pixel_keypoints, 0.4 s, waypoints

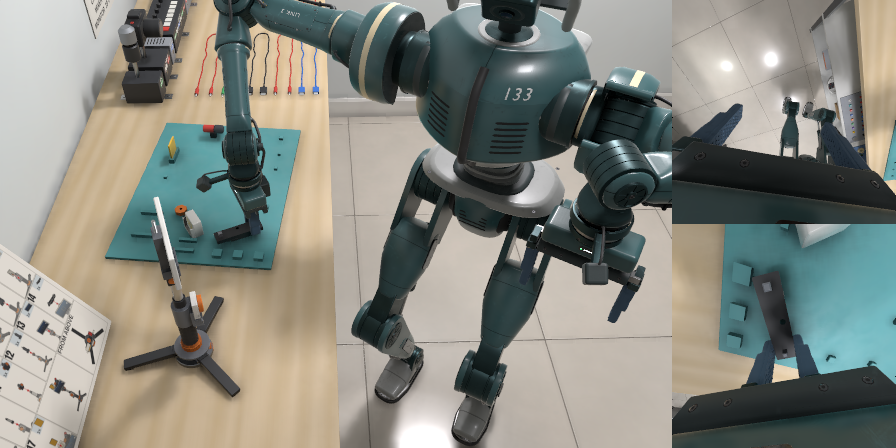R -182 0 1383, 1 70 71, -42 -64 64, 27. L 313 92 851, 0 70 71, -85 -38 37, 110. Base. Camera 1025, 0 -70 -71

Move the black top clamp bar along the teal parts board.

R410441504418506510415497498
